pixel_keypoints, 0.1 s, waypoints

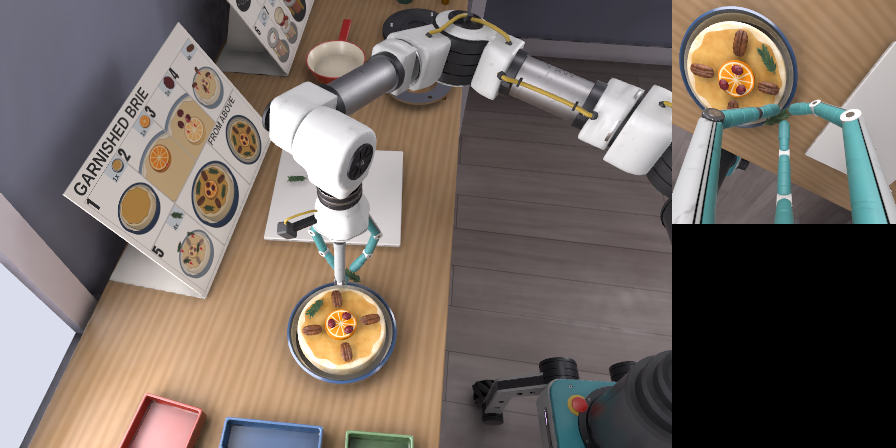R 15 76 871, 5 57 82, 10 -82 57, 15, tips 0 -13 199, 12 7 199, -13 8 199. Camera 841, -5 -58 -81

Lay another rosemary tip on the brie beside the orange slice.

R515529479516598486518581477t500505498i495497498m506496498
